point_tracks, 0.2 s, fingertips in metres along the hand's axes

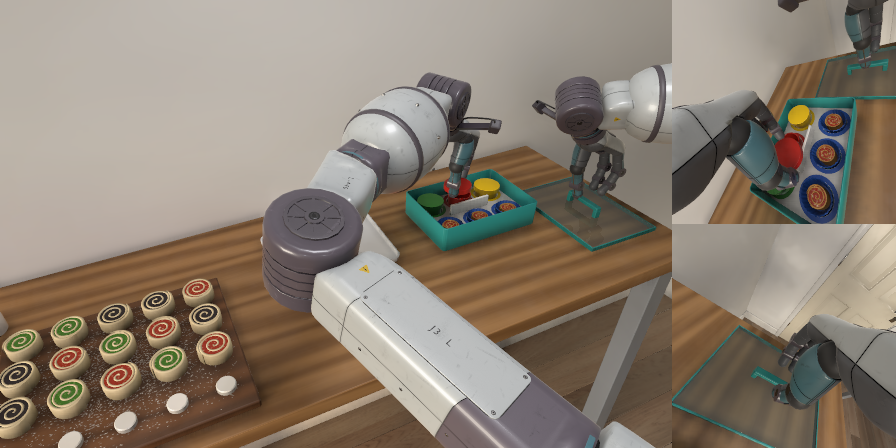R 567 -83 1123, 4 81 58, 93 -25 28, 33, tips 21 31 153, 30 84 154, 6 84 155. L 270 -97 1094, 5 82 57, -44 53 -73, 36, tips 21 -19 154, 21 -95 155, 9 -54 91. Camera 676, -5 -81 -58
0: (601.6, 137.3, 1.054)
1: (578.1, 188.8, 1.116)
2: (596.6, 183.5, 1.131)
3 thumb: (0.021, 0.031, 0.153)
4 index: (0.030, 0.084, 0.154)
5 middle: (0.006, 0.084, 0.155)
10: (463.4, 127.7, 1.025)
11: (454.8, 184.7, 1.074)
12: (461.3, 172.8, 1.114)
13 thumb: (0.021, -0.019, 0.154)
14 index: (0.021, -0.095, 0.155)
15 middle: (0.009, -0.054, 0.091)

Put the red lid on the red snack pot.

0: (601.5, 137.4, 1.054)
1: (578.2, 188.8, 1.116)
2: (596.4, 183.5, 1.131)
5 middle: (0.006, 0.085, 0.154)
10: (466.2, 125.1, 1.054)
11: (457.2, 180.3, 1.104)
12: (464.0, 169.2, 1.142)
13 thumb: (0.021, -0.021, 0.154)
14 index: (0.021, -0.094, 0.155)
